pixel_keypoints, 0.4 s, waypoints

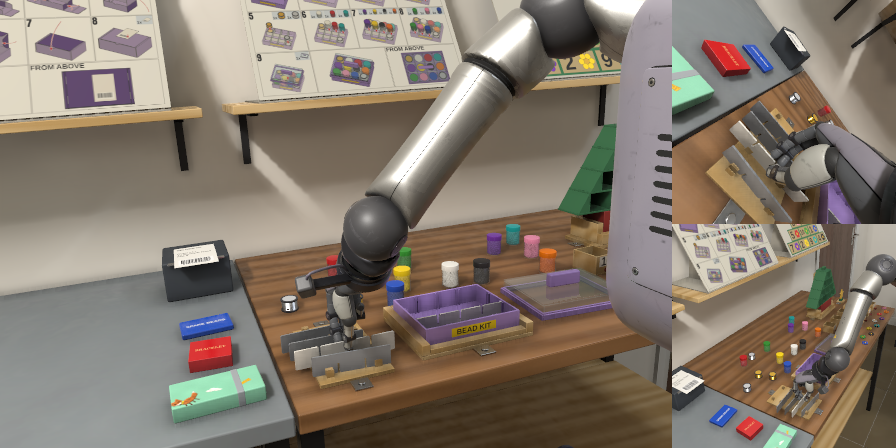R 13 153 700, 7 96 26, -31 -23 92, 8, tips 13 29 105, 20 50 105, 5 49 105, -9 34 55. Base. Camera 367, -7 -96 -26

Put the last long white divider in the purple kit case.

R503545502512677506506668496t500507500i500493500m500496500r500500500
